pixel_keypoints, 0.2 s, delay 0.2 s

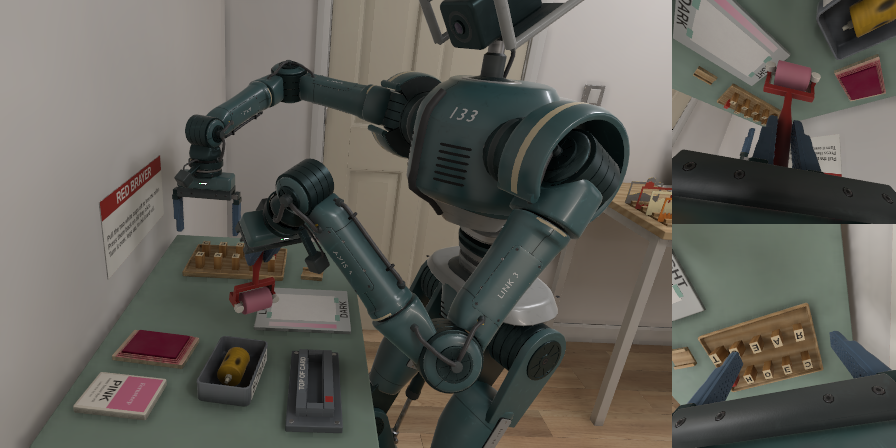R -277 7 1047, -7 93 37, -100 -8 2, 110. L -128 53 803, -42 49 77, -82 16 -55, 18. Base. Camera 520, 7 -93 -37

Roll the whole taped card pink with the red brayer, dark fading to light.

R370424500402507500343500500 L476505518457554539469552520 B500500500
